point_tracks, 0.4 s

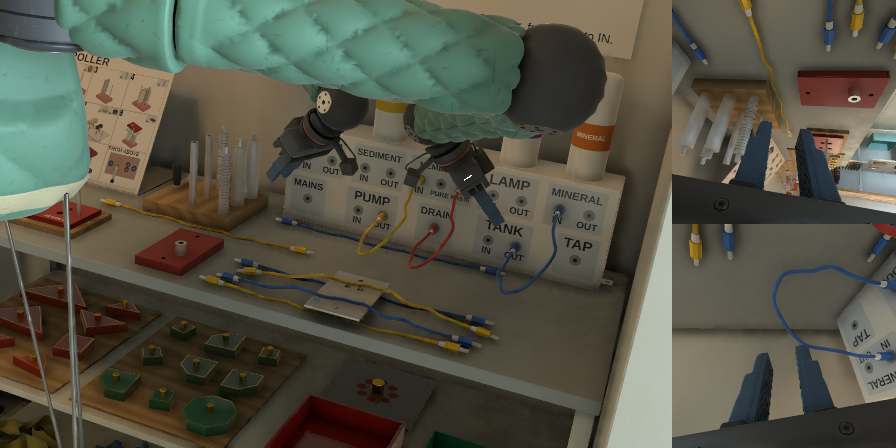R 271 -16 1485, 57 76 33, -4 -37 93, 22. L -104 -96 1592, -55 51 66, -66 22 -72, 23. Base. Camera 1535, 9 -93 -37
0: (456.8, 159.3, 1.445)
1: (495.8, 218.4, 1.465)
2: (490.5, 209.4, 1.505)
10: (313.6, 133.5, 1.512)
11: (270.2, 173.0, 1.576)
12: (286.8, 168.8, 1.607)
base: (0.000, 0.000, 0.000)

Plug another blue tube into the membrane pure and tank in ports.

0: (445.4, 207.3, 1.466)
1: (481.6, 269.4, 1.466)
2: (483.5, 259.9, 1.505)
10: (300.7, 176.1, 1.547)
11: (254.0, 217.2, 1.590)
12: (265.4, 210.4, 1.627)
